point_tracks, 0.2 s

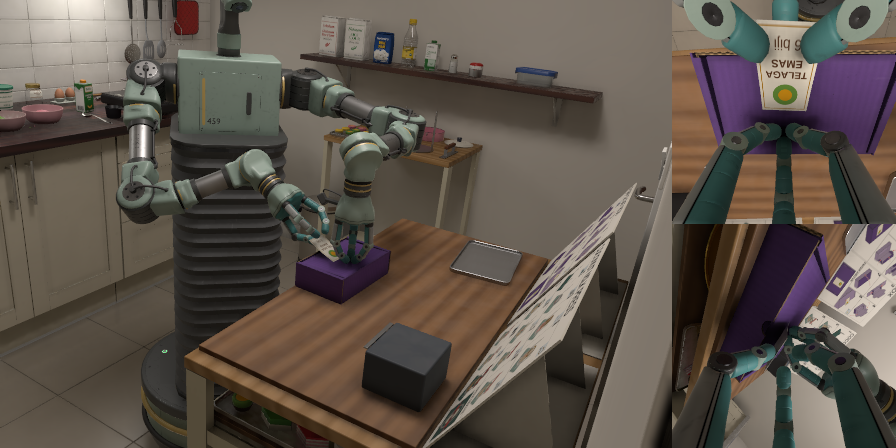R -44 23 1360, 68 68 -29, 46 -69 -55, 23, tips 0 -20 147, 16 10 146, -17 9 147. L 33 73 1320, -8 93 36, 8 -36 93, 6, tips 0 11 147, 9 -7 147, -9 -5 147. Base. Camera 1454, 8 -93 -37
0: (282.7, 198.6, 1.395)
1: (312.2, 239.1, 1.372)
2: (320.3, 226.6, 1.348)
3: (0.000, -0.020, 0.147)
4: (0.016, 0.010, 0.146)
5: (-0.017, 0.009, 0.147)
10: (354.8, 205.3, 1.276)
11: (350.1, 252.9, 1.332)
12: (349.5, 257.6, 1.307)
13: (0.000, 0.011, 0.147)
14: (0.009, -0.007, 0.147)
15: (-0.009, -0.005, 0.147)
base: (0.000, 0.000, 0.000)

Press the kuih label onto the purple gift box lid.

0: (283.2, 197.5, 1.393)
1: (312.9, 238.0, 1.370)
2: (320.9, 225.5, 1.346)
5: (-0.016, 0.010, 0.147)
10: (358.4, 200.1, 1.272)
11: (354.7, 244.2, 1.348)
12: (353.2, 256.4, 1.286)
13: (0.000, 0.037, 0.146)
14: (0.027, -0.016, 0.147)
15: (-0.032, -0.018, 0.146)
